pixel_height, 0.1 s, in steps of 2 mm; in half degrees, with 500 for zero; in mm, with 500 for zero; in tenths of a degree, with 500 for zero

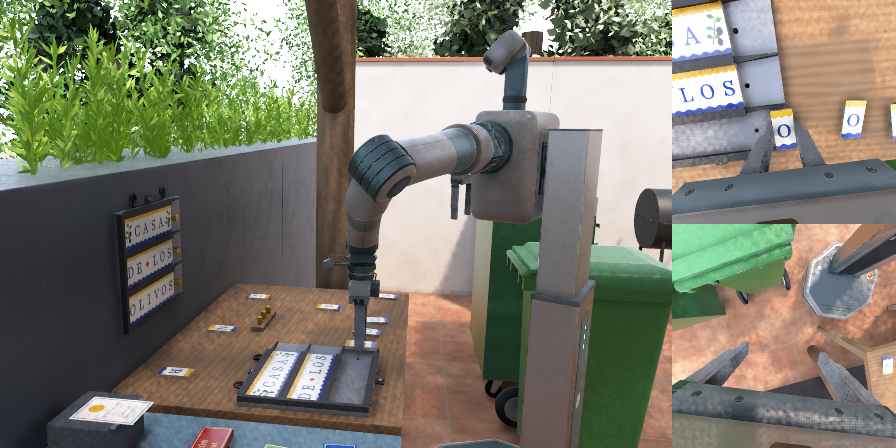R 482 331 2051, 0 100 0, -56 0 -83, 128. L 68 534 1288, 0 100 0, 14 0 99, 37. Base. Camera 1367, 0 18 98, 100 -1 0

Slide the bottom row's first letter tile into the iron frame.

R460213518 L358346413500500500463 B500500500
